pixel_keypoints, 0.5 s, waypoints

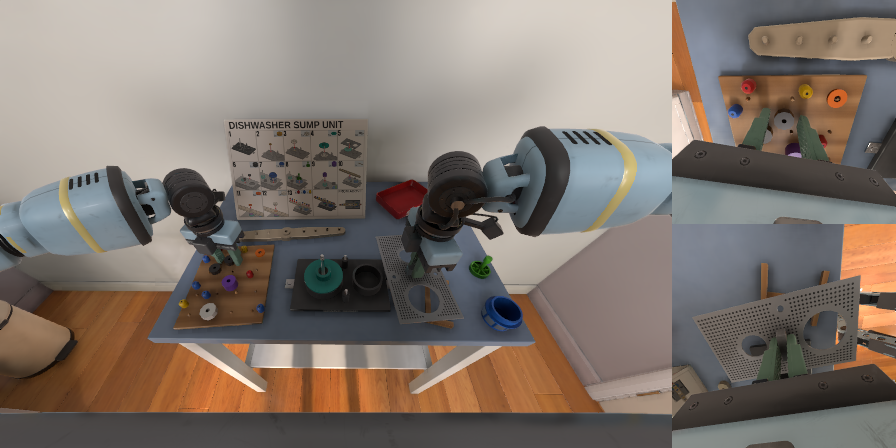R 164 91 458, 0 70 72, 8 71 -70, 10. L -268 87 560, 0 69 72, 99 12 -12, 39. Base. Head 0 46. Camera 490, 0 -69 -72

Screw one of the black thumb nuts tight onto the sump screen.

R567471427549536430557546452 L373501500 B500500500 E500500
